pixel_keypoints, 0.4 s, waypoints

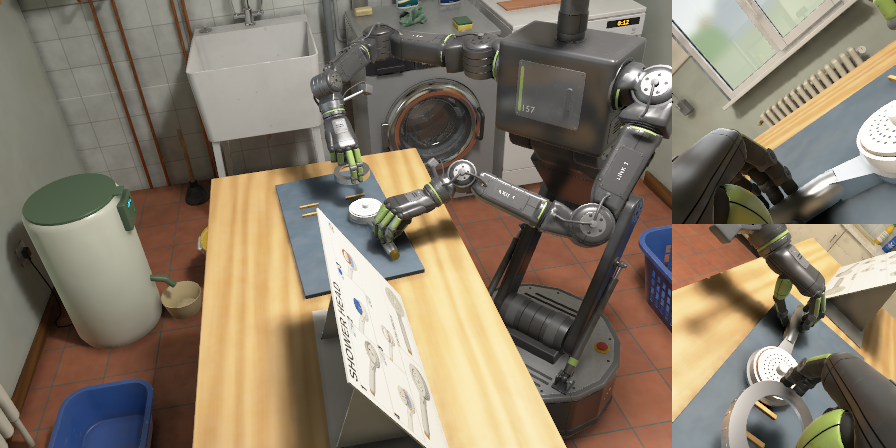R 39 -144 1575, 10 81 58, 27 54 -80, 88, tips 15 -5 124, 24 99 125, 6 99 125, -10 41 57, -22 42 51. L 117 25 1432, -38 82 42, 88 18 45, 19, tips 15 -29 124, 22 -62 126, 4 -63 125, -13 -61 122, -27 -58 110. Base. Camera 1766, -10 -81 -58

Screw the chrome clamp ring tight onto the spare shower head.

R517381449512433446532456456t501514501i499493501m500495500r500502499l500500500 L570452501552517499544514503t502475491i499517494m501511495r500503499l500500500 B500500500
